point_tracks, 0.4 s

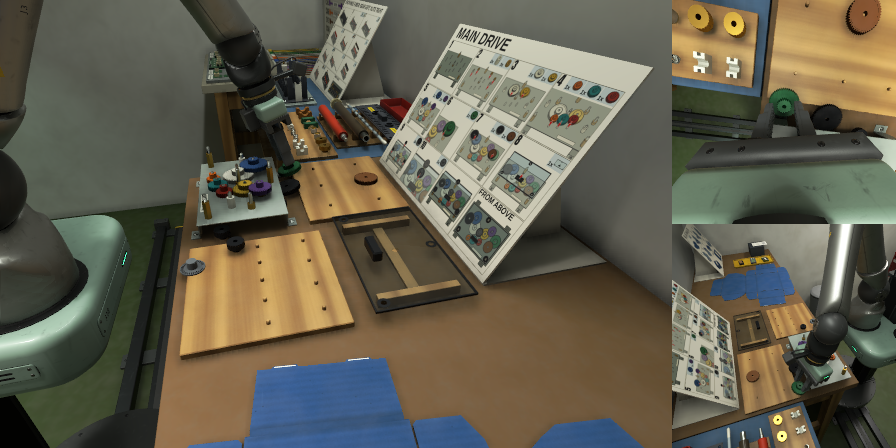R -103 -135 833, 28 78 56, 46 40 -79, 28. Base. Camera 362, -2 -85 -53
0: (260.5, 98.1, 0.766)
1: (279.1, 151.8, 0.852)
2: (287.9, 158.5, 0.814)
base: (0.000, 0.000, 0.000)

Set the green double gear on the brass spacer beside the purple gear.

0: (262.6, 103.6, 0.772)
1: (281.0, 156.4, 0.858)
2: (289.8, 163.3, 0.820)
